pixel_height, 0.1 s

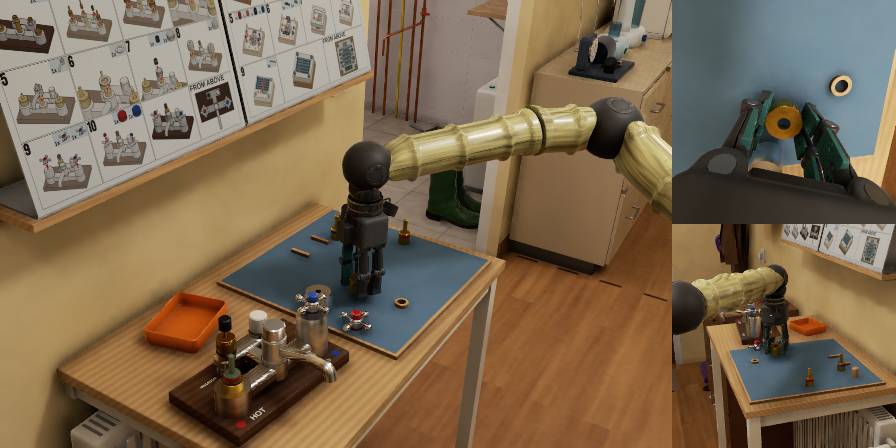R 69 736 1189, 0 100 0, 49 0 -87, 39. Base. Camera 781, 1 46 89, 100 -3 0

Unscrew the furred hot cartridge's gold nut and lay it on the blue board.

R359286030500506500488 B500500500
